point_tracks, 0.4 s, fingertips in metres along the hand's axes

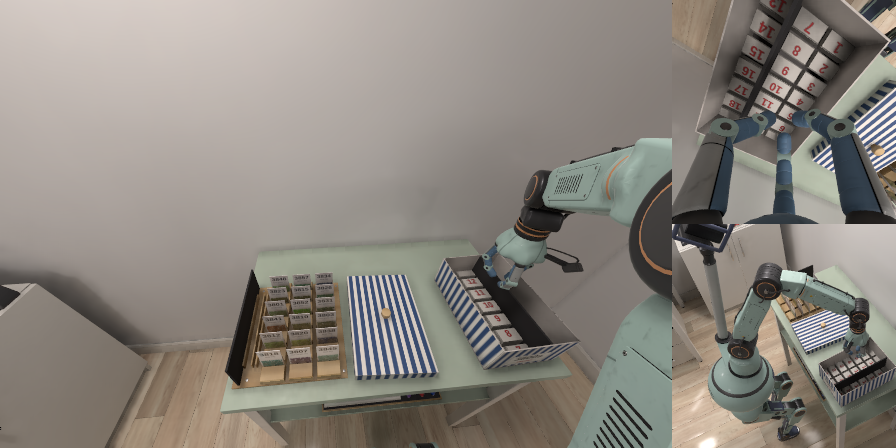R 426 137 576, 6 79 61, -99 12 -6, 22, tips 0 -19 147, 17 10 146, -17 10 146. Base. Camera 622, 0 -77 -64
0: (522.1, 241.8, 0.502)
1: (508.5, 275.0, 0.578)
2: (492.9, 277.2, 0.575)
3 thumb: (0.000, -0.019, 0.147)
4 index: (0.017, 0.010, 0.146)
5 middle: (-0.017, 0.010, 0.146)
base: (0.000, 0.000, 0.000)

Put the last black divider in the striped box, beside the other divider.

0: (472.3, 243.3, 0.494)
1: (464.6, 276.9, 0.569)
2: (448.6, 279.0, 0.566)
4 index: (0.017, 0.010, 0.147)
5 middle: (-0.016, 0.010, 0.146)
